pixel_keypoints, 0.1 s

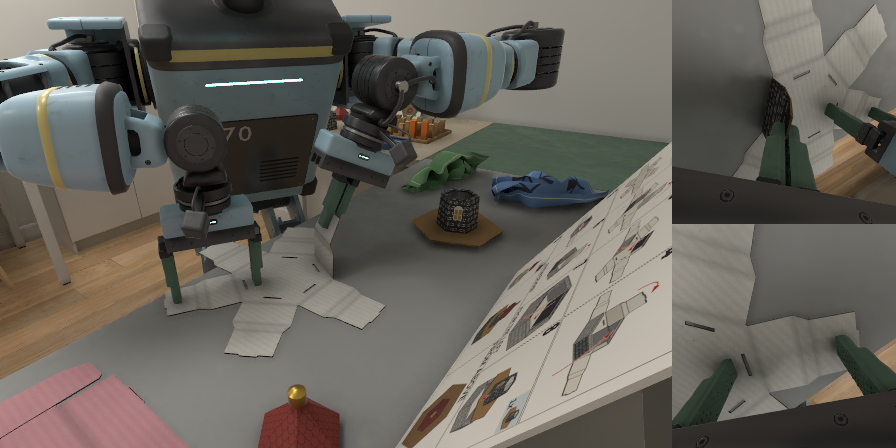R -167 85 569, 0 90 43, -92 17 -35, 99. L -10 -6 601, -37 90 25, -84 -21 -49, 1. Base. Camera 337, -1 -90 -44

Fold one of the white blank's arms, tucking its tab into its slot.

R373479508425583508336608503 L523377498499493515508494510
